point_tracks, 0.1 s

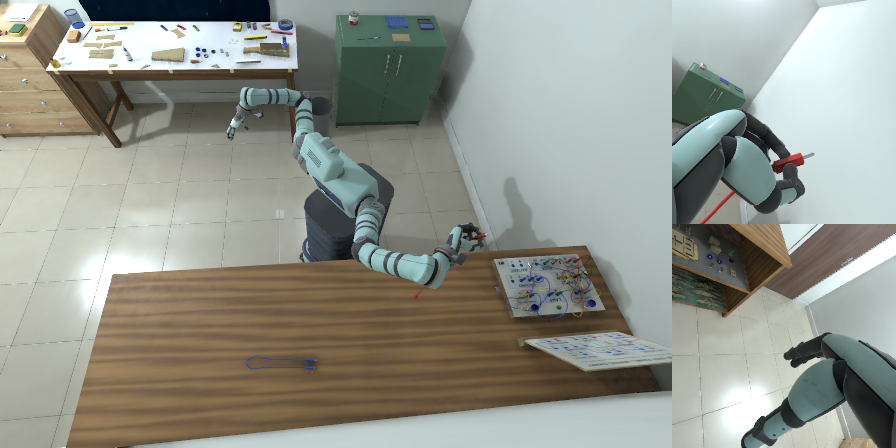R -482 -450 1624, -14 39 91, -73 58 -37, 81, tips 13 -10 103, 18 89 104, 3 90 105. L 410 33 920, 99 -1 17, 9 86 -50, 3, tips 15 -26 90, 16 -45 92, 5 -38 52. Base. Camera 1389, 5 -50 -86
0: (234.6, 115.7, 1.515)
1: (246.3, 127.7, 1.642)
2: (229.3, 137.3, 1.605)
3: (0.013, -0.010, 0.103)
4: (0.018, 0.089, 0.104)
5: (0.003, 0.090, 0.105)
10: (440.8, 235.3, 0.900)
11: (481.9, 238.3, 0.914)
12: (479.4, 231.2, 0.925)
13: (0.015, -0.026, 0.090)
14: (0.016, -0.045, 0.092)
15: (0.005, -0.038, 0.052)
base: (0.000, 0.000, 0.000)

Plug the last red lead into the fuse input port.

10: (440.8, 235.3, 0.900)
11: (481.7, 237.9, 0.915)
12: (479.5, 231.6, 0.925)
13: (0.016, -0.036, 0.086)
14: (0.019, -0.034, 0.084)
15: (0.005, -0.038, 0.053)
